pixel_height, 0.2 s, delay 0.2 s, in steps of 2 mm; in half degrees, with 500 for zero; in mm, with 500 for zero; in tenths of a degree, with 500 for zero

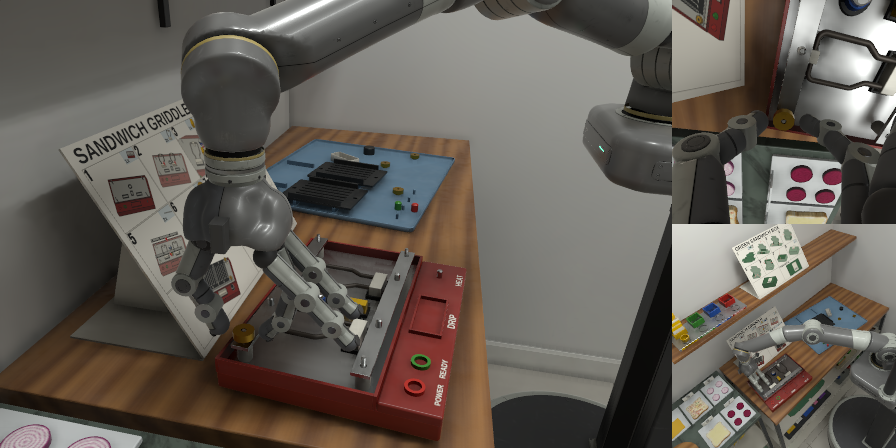R -96 356 497, 0 100 0, 99 0 -13, 35, tips 0 -30 176, 30 122 159, 0 28 178, -30 125 157. Base. Camera 1301, 1 42 91, 100 -3 0

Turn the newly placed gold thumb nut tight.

R242323470500494500501t500500499i500503497m500500500r500500500 B500500500
